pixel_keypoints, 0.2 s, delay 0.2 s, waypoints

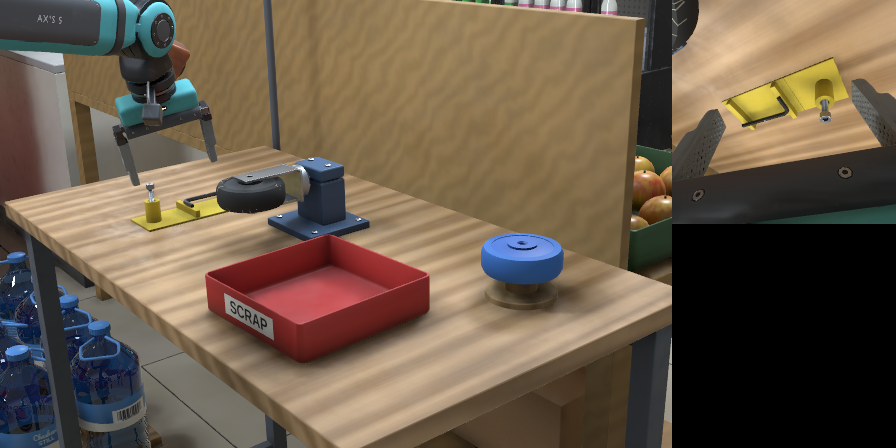R -245 -90 1382, 12 80 59, -92 31 -24, 110. Camera 481, -4 -94 -34

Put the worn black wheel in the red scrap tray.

R326314461400400445320419494
